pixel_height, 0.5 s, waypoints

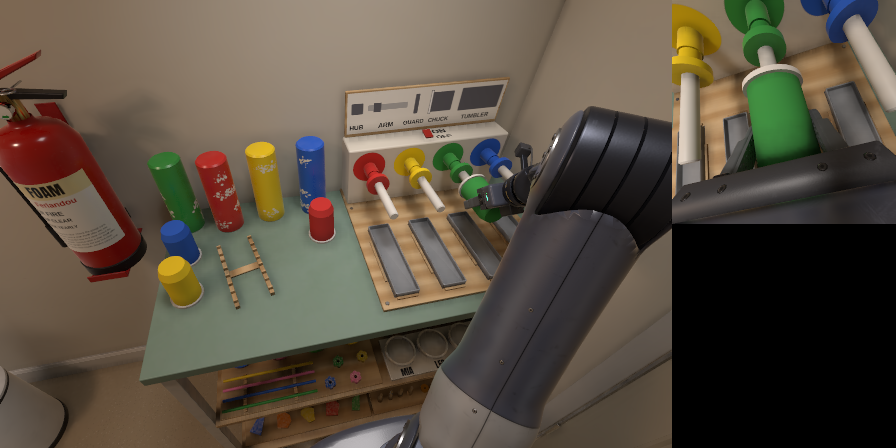R 354 509 602, -13 77 63, 98 -1 21, 63. Base. Head -12 44. Camera 637, 0 70 72, 100 0 0

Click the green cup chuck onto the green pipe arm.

R476194128500500500490 B500500500
